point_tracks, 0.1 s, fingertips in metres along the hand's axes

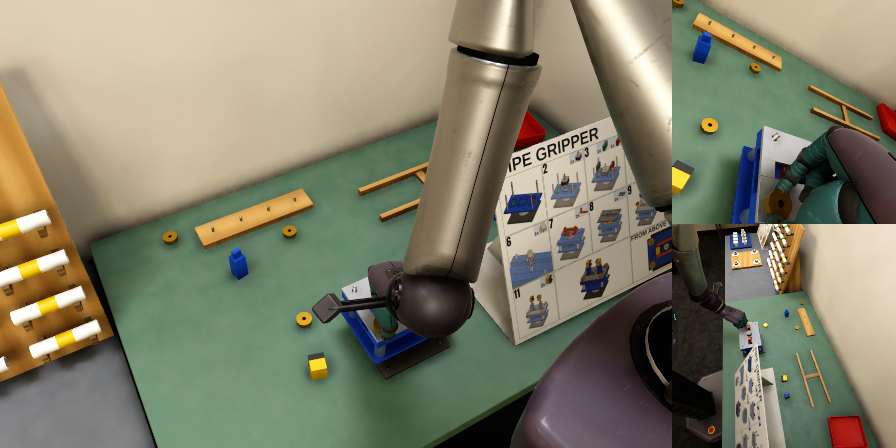R 63 134 806, -1 69 73, -13 -72 68, 8, tips 13 29 124, 16 61 124, 7 43 71, -10 41 63, -21 39 56. Camera 807, 0 -68 -73
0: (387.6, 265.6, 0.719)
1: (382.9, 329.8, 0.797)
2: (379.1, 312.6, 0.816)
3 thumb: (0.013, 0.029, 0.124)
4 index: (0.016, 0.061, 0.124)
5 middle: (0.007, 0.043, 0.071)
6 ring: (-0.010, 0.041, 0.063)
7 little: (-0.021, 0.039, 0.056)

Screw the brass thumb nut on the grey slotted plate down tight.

0: (387.1, 266.9, 0.717)
1: (377.9, 327.2, 0.799)
2: (384.5, 316.4, 0.811)
3 thumb: (0.020, 0.065, 0.108)
4 index: (0.022, 0.030, 0.109)
5 middle: (0.007, 0.043, 0.068)
6 ring: (-0.010, 0.041, 0.060)
7 little: (-0.020, 0.040, 0.055)
